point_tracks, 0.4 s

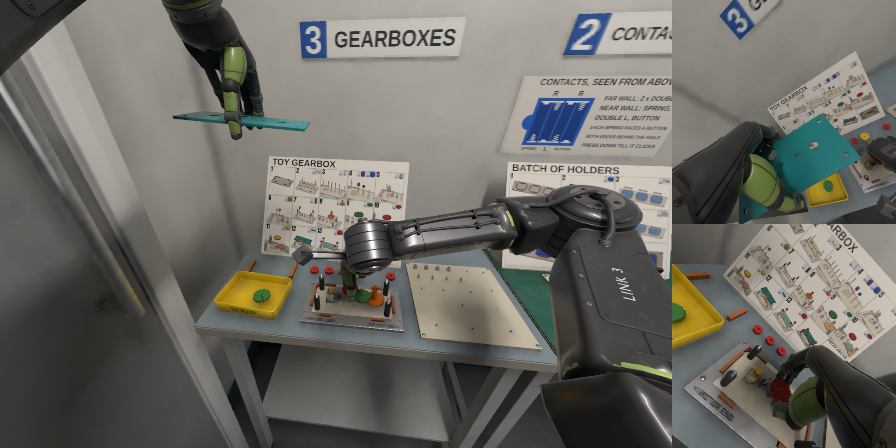R 32 145 551, 2 85 53, -3 -53 85, 27, tips 15 26 124, 24 68 125, 7 68 125, -10 42 56, -22 42 51. L -138 -154 373, 0 87 49, 0 49 -87, 76, tips 15 -2 125, 21 -94 126, 4 -93 125, -12 -92 121, -28 -96 106. Base. Camera 446, 0 -87 -50
0: (350.0, 244.5, 0.488)
1: (350.1, 295.0, 0.531)
2: (348.4, 279.4, 0.571)
3: (0.015, 0.026, 0.124)
4: (0.024, 0.068, 0.125)
5: (0.007, 0.068, 0.125)
6: (-0.010, 0.042, 0.056)
7: (-0.022, 0.042, 0.051)
10: (228.3, 24.1, 0.314)
11: (234.1, 128.0, 0.331)
12: (254.7, 119.7, 0.415)
13: (0.015, -0.002, 0.125)
14: (0.021, -0.094, 0.126)
15: (0.004, -0.093, 0.125)
16: (-0.012, -0.092, 0.121)
17: (-0.028, -0.096, 0.106)
base: (0.000, 0.000, 0.000)

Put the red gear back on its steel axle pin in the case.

0: (349.9, 248.8, 0.492)
1: (349.8, 295.9, 0.541)
2: (348.6, 285.0, 0.569)
3: (0.018, 0.045, 0.118)
4: (0.022, 0.058, 0.122)
5: (0.006, 0.060, 0.122)
6: (-0.010, 0.043, 0.056)
7: (-0.021, 0.042, 0.051)
10: (228.1, 23.9, 0.314)
11: (235.9, 127.0, 0.338)
12: (253.2, 120.1, 0.408)
13: (0.014, -0.016, 0.126)
14: (0.021, -0.085, 0.128)
16: (-0.012, -0.090, 0.122)
17: (-0.028, -0.098, 0.106)
